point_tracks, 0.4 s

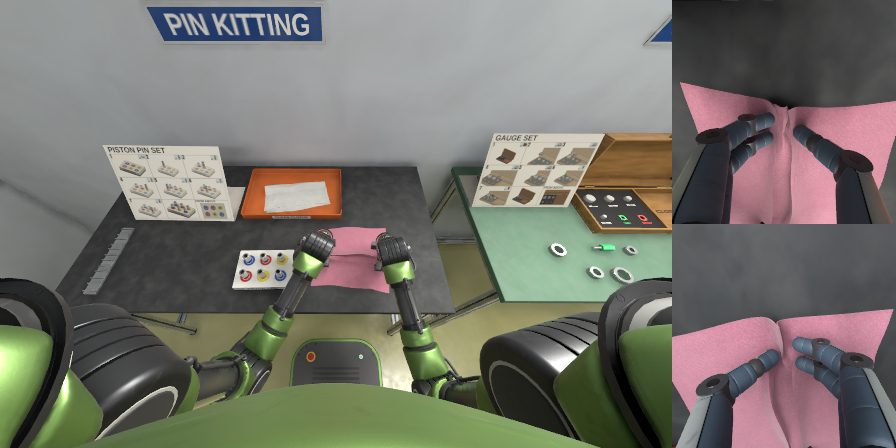R 163 138 837, 0 54 84, -11 84 -54, 15, tips 0 -13 142, 12 18 145, -12 19 144. L -42 124 845, 0 54 84, 8 -84 54, 20, tips 0 18 145, 12 -18 146, -12 -18 146. Base. Head 0 57. Camera 1655, 0 -54 -84
0: (384.5, 245.3, 0.736)
1: (378.7, 255.7, 0.846)
2: (378.6, 264.3, 0.828)
3: (0.000, -0.013, 0.142)
4: (0.012, 0.018, 0.145)
5: (-0.012, 0.019, 0.144)
10: (322.0, 240.9, 0.744)
11: (324.3, 251.3, 0.856)
12: (323.1, 261.0, 0.834)
13: (0.000, 0.018, 0.145)
14: (0.012, -0.018, 0.146)
15: (-0.012, -0.018, 0.146)
base: (0.000, 0.000, 0.000)
head: (-0.001, 1.000)

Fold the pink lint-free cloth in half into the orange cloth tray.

0: (384.5, 245.3, 0.737)
1: (378.6, 257.5, 0.843)
2: (378.6, 262.4, 0.833)
3: (0.000, -0.002, 0.139)
4: (0.012, 0.006, 0.142)
5: (-0.012, 0.008, 0.142)
10: (322.1, 241.1, 0.746)
11: (324.3, 251.8, 0.857)
12: (323.3, 260.7, 0.837)
13: (0.000, 0.016, 0.144)
14: (0.012, -0.016, 0.146)
15: (-0.012, -0.016, 0.146)
